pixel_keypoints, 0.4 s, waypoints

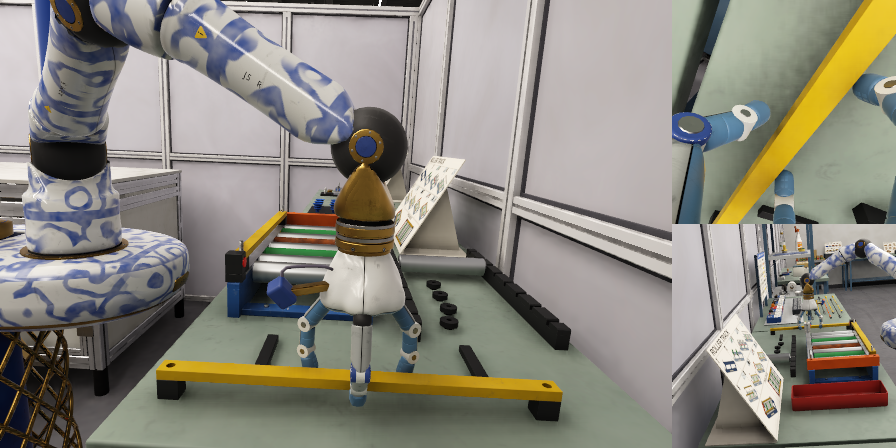R 24 171 440, -3 98 19, 4 -19 98, 81, tips 0 -21 147, 54 31 146, -54 31 147. Base. Camera 286, 4 -98 -19

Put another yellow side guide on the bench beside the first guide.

R528521483523720487521653481t500500499i500500500m500500500 B500500500
